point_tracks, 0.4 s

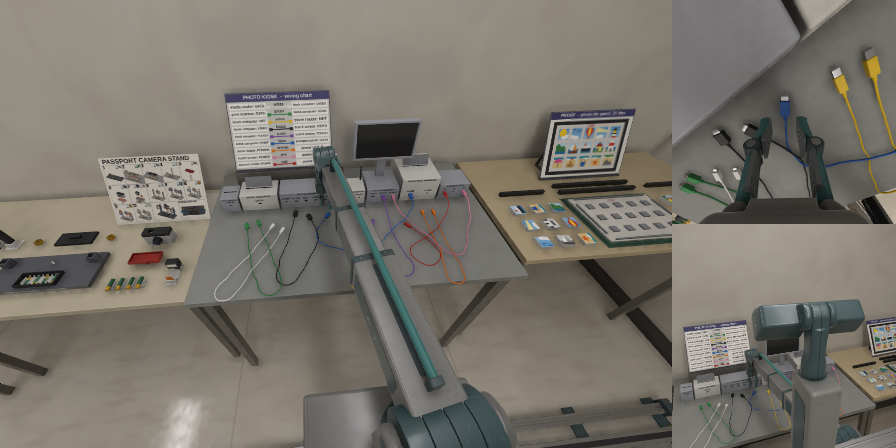R -39 -84 1083, 1 66 75, 88 35 -33, 31. Base. Camera 1659, 0 -68 -73
0: (324.4, 180.2, 0.992)
1: (320.3, 200.8, 1.091)
2: (331.0, 204.9, 1.074)
base: (0.000, 0.000, 0.000)

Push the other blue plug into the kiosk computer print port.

0: (324.9, 190.7, 1.029)
1: (321.0, 209.8, 1.128)
2: (331.3, 213.9, 1.111)
